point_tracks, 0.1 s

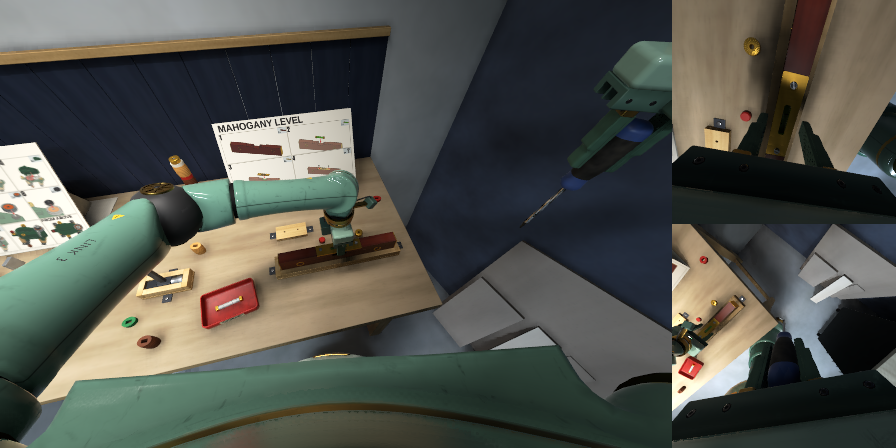R 353 -88 303, 2 58 82, 97 19 -16, 29. L 7 54 625, 1 58 82, 21 80 -56, 45. Base. Head -4 54. Camera 627, 0 -58 -81
0: (717.3, 51.2, 0.205)
1: (575.0, 155.3, 0.307)
2: (616.9, 160.5, 0.299)
10: (337.8, 216.5, 0.527)
11: (340.2, 252.3, 0.607)
12: (335.1, 232.7, 0.643)
base: (0.000, 0.000, 0.000)
head: (-0.063, 0.950)

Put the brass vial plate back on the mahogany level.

0: (717.7, 50.8, 0.205)
1: (587.4, 156.7, 0.305)
2: (604.4, 158.8, 0.301)
10: (333.7, 215.5, 0.521)
11: (340.0, 251.0, 0.602)
12: (328.5, 233.5, 0.635)
head: (-0.064, 0.949)
